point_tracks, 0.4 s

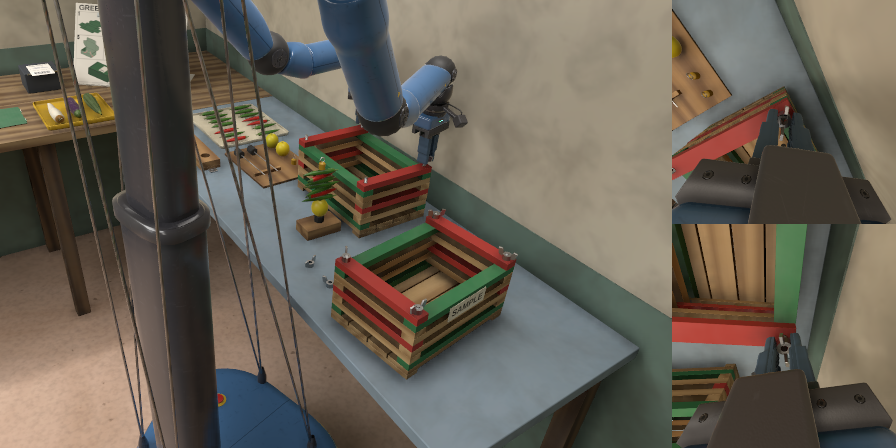R 231 -172 1506, -6 84 54, 66 -37 65, 17. L 78 -304 1681, -5 71 70, 100 9 -2, 17. Base. Camera 843, 7 -83 -55
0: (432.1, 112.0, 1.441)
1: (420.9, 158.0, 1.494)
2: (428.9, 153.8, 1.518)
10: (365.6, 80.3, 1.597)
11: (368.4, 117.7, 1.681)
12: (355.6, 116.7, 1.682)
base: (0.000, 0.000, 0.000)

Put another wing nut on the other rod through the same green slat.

0: (431.8, 114.1, 1.444)
1: (423.4, 159.3, 1.502)
2: (425.9, 156.4, 1.517)
10: (368.2, 82.4, 1.601)
11: (365.7, 119.0, 1.686)
12: (359.0, 119.1, 1.682)
